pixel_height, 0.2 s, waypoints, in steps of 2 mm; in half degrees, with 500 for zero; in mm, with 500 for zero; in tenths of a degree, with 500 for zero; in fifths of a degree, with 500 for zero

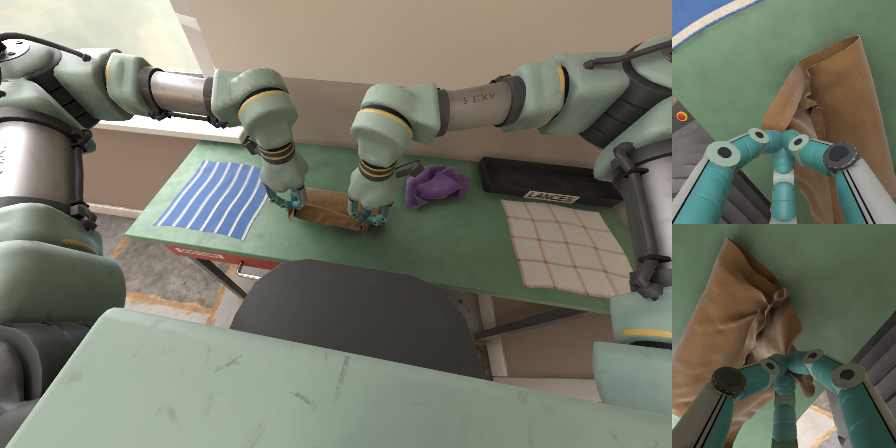R 70 411 298, 1 100 7, -16 8 -98, 0, tips 0 -5 148, 9 6 147, -5 4 147. L -100 410 336, 1 100 6, 16 -7 99, 0, tips 0 5 147, 6 -5 146, -4 -3 145. Base. Head 10 56. Camera 1242, 0 83 56, 100 0 0

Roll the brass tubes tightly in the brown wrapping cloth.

R369207419500500500547t500533474i463477465m535479463 L294193420500500500545t500468476i466521467m532519468 B501500500
